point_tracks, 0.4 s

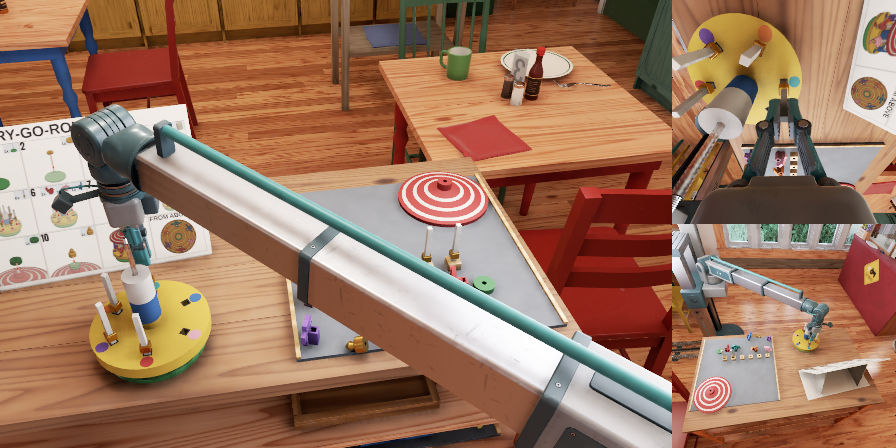R -324 51 975, 1 78 63, -17 -62 77, 8. Base. Camera 1649, -1 -78 -63
0: (123.3, 195.4, 0.900)
1: (139.9, 259.1, 0.965)
2: (141.4, 248.1, 0.986)
base: (0.000, 0.000, 0.000)

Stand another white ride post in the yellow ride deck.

0: (125.2, 202.1, 0.908)
1: (141.8, 263.2, 0.976)
2: (142.8, 255.3, 0.991)
